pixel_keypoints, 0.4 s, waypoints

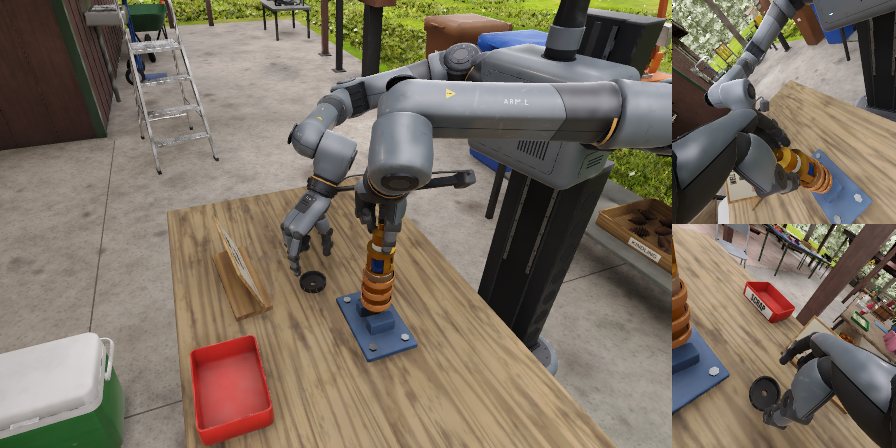R -53 71 860, 7 85 52, -76 38 -52, 45, tips 17 4 124, 27 88 125, 6 44 75, -13 41 66. L 76 17 685, 0 82 58, 16 57 -81, 40, tips 17 -18 124, 26 -75 125, 6 -74 124, -13 -40 66. Base. Camera 625, 1 -82 -58

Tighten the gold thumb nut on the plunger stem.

R467475500487539502460561499t500500500i500500500m500500500r500500500 L551415499564522514529502485t500500500i500500500m500499501r500500500 B500500500
